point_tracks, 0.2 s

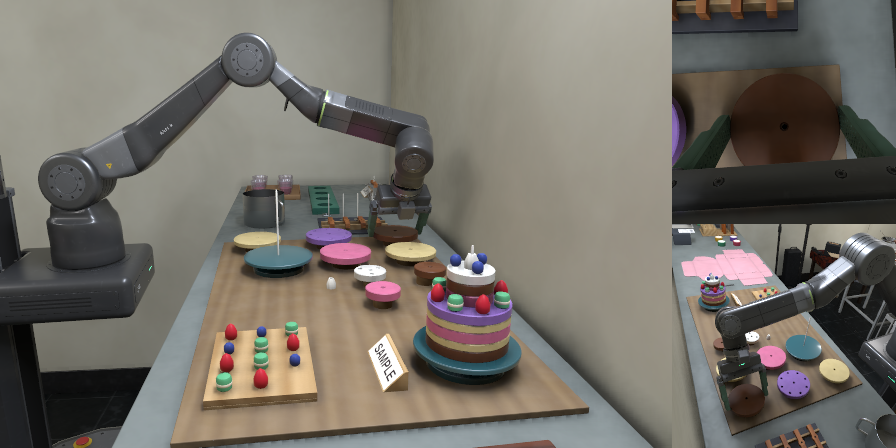R 136 12 1191, -9 69 72, 99 -4 16, 103. Base. Camera 357, 0 -97 -25
0: (403.7, 190.0, 1.105)
1: (368.1, 229.5, 1.181)
2: (419.8, 227.2, 1.201)
base: (0.000, 0.000, 0.000)

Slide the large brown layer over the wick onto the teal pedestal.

0: (404.2, 178.1, 1.097)
1: (370.2, 218.6, 1.174)
2: (418.0, 216.5, 1.193)
